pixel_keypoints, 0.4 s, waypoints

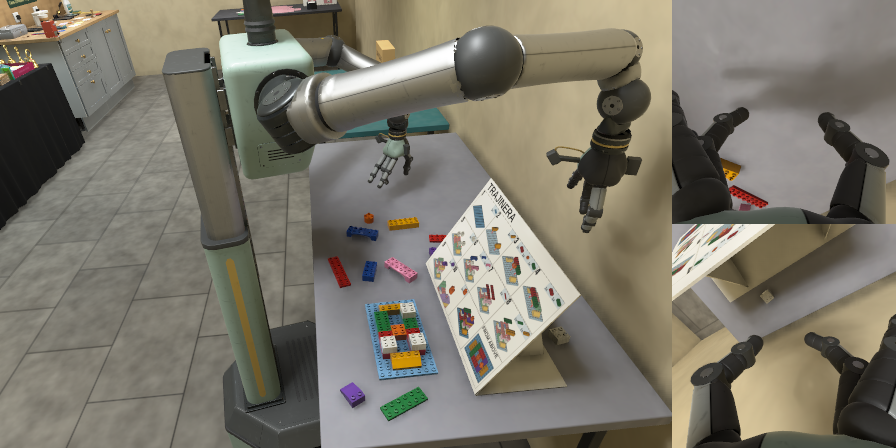R 500 -17 866, 6 82 57, 35 -55 76, 45, tips 0 -33 145, 23 102 129, 0 30 146, -23 102 130. L 213 -171 1530, 6 82 57, 79 -39 47, 76, tips 0 48 145, 23 -102 129, 0 -46 146, -23 -101 131. Base. Camera 1558, -6 -82 -57

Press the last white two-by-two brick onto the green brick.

R754478544732563546744538535t500500500i500500500m500500500r500500500 L560380500568421498550433502t500500500i500501501m500500500r500497497
